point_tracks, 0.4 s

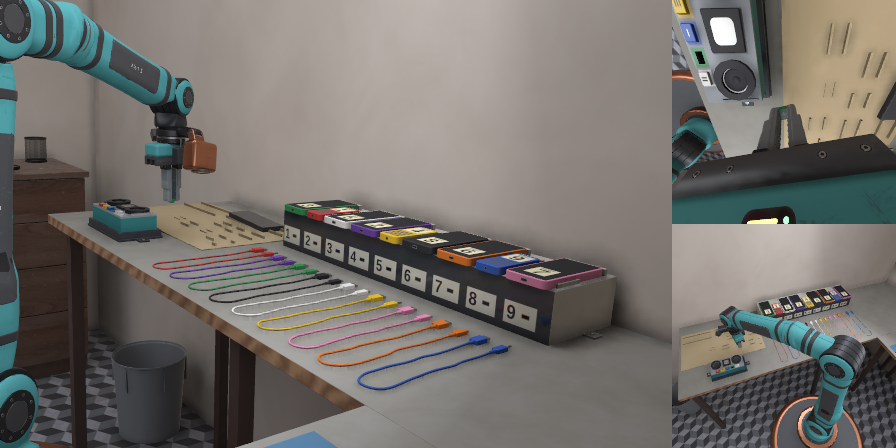R -377 -65 1562, -4 98 20, 64 -13 76, 11. Camera 360, 5 -98 -20
0: (170.2, 142.1, 1.539)
1: (165.0, 195.2, 1.551)
2: (176.0, 193.9, 1.574)

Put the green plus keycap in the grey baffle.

0: (120.8, 140.1, 1.526)
1: (117.0, 193.3, 1.543)
2: (125.5, 192.7, 1.556)
